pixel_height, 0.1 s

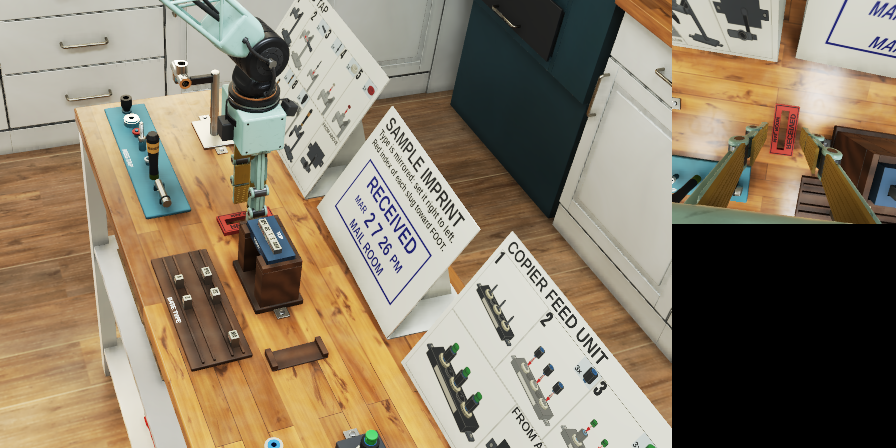R -53 1112 1322, 0 100 0, 40 0 -92, 64. Camera 1160, 7 65 75, 99 -10 0

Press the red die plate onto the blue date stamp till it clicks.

R247209031500500500500
